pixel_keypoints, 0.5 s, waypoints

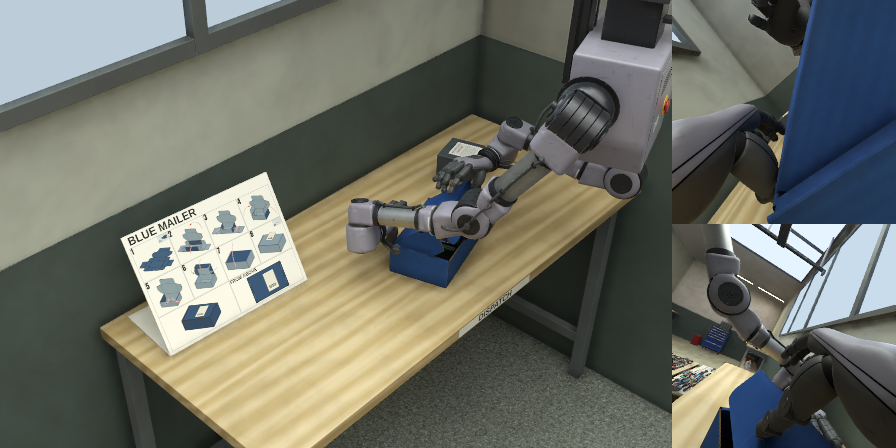R 311 -68 2255, -45 88 -13, -58 -40 -71, 90, tips 17 -6 125, 25 99 125, 5 99 125, -16 100 122, -39 98 106. L 174 17 2383, 29 37 88, -40 89 -24, 90, tips 15 6 124, 25 -99 125, 5 -99 125, -15 -99 121, -38 -94 107. Base. Camera 1451, -1 -82 -58

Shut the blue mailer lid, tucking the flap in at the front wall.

R637402505628477506605448504t496500499i500500500m500500500r500500500l500500499 L553483500554537500571479500t500501500m500500500r500501500l500497499
